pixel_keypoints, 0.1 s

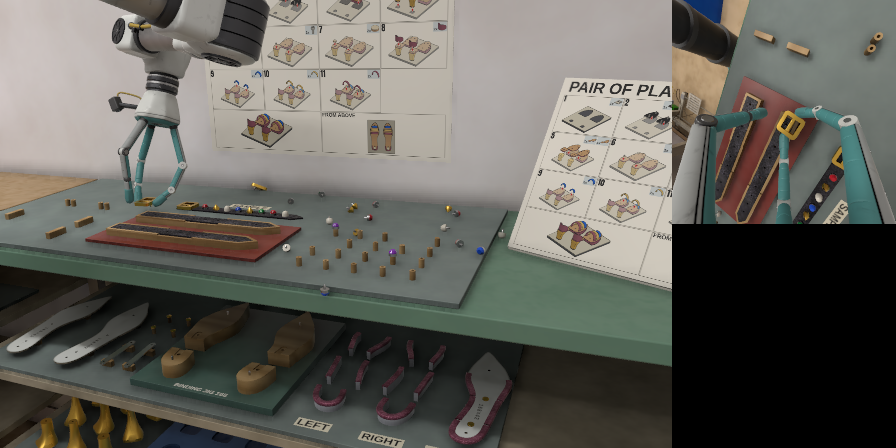R -361 -47 1197, -15 99 -1, 45 8 89, 44, tips 0 -36 200, 26 11 201, -18 11 198. Base. Camera 361, -3 -95 -30

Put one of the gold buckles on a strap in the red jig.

R322375492304466495321471485t500500500i489499498m512498497 B500500500
